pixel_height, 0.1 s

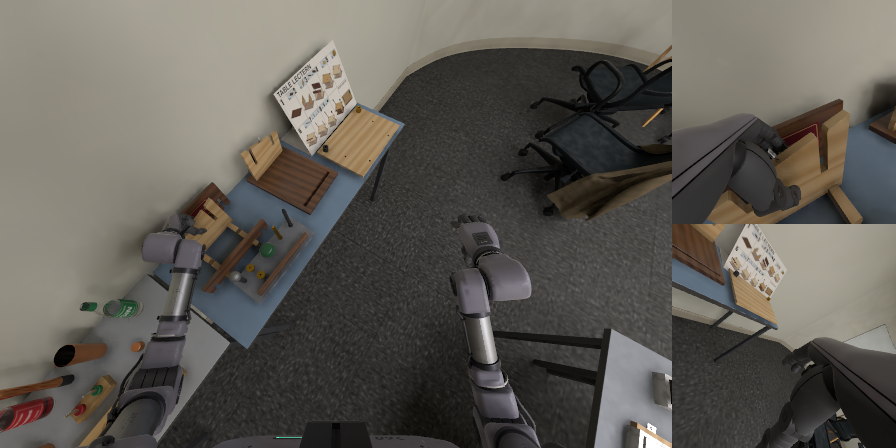R 373 628 213, 32 93 20, -13 -17 98, 96, tips 15 -12 123, 26 105 124, 5 106 125, -16 106 122, -40 102 103. L -487 732 303, 20 93 31, 80 3 -60, 36, tips 15 -21 124, 23 -73 125, 5 -72 125, -13 -72 122, -33 -73 109. Base. Head 0 67. Camera 865, 0 92 39, 100 0 0

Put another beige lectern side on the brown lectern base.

R461240237t500500500i500500500m500500500r500500500 L197225133500500500496t500497500i500502500m500503500r500505500l500504500 B500500500 E501500
